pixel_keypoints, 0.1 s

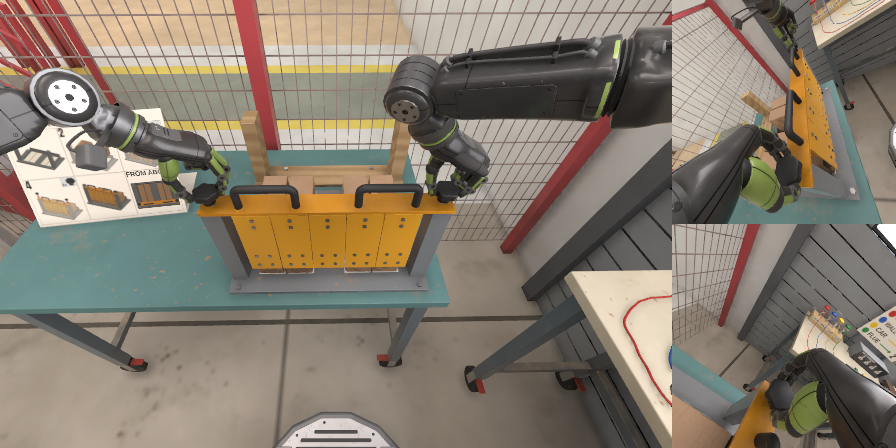R 207 -67 549, 1 63 77, 100 -5 3, 38, tips 13 20 124, 24 73 125, 6 73 125, -10 42 56, -22 41 51. L -243 -61 544, 0 62 78, -90 35 -28, 38, tips 17 -20 124, 24 -73 125, 6 -73 125, -10 -42 56, -22 -41 51. Base. Head 0 50. Camera 684, 0 -64 -77

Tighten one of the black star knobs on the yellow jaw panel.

R631360500598445500621443499t507520496i499490498m500490497r499501500l500500500 L341365499356455503380443495t500482496i499510498m500508498r500500500l501501501 B500500500
